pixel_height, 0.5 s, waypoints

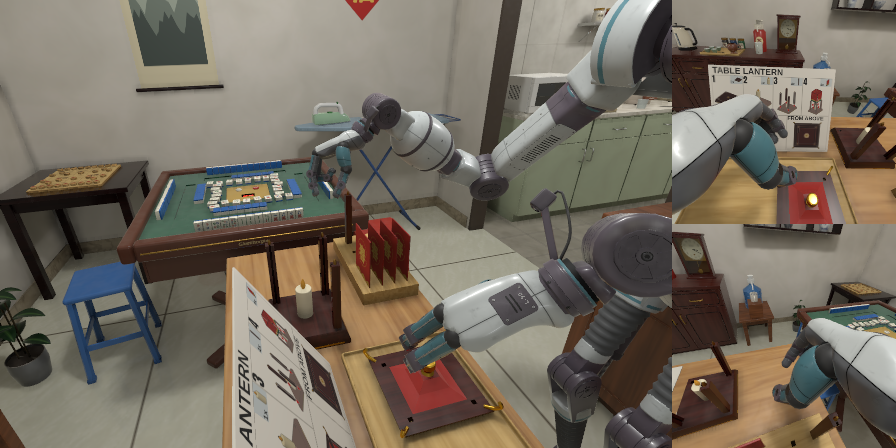R -34 332 885, -15 89 -44, -95 -1 30, 20, tips 21 30 153, 23 87 155, 9 55 93. L 131 368 382, -27 84 48, 87 1 49, 57, tips 22 -20 153, 30 -97 154, 5 -97 154. Camera 576, -1 44 90, 100 3 0

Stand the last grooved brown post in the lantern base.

R347177244499436500500t500500500i500499500m500500500 L435336208500500500501t500500500i500500500
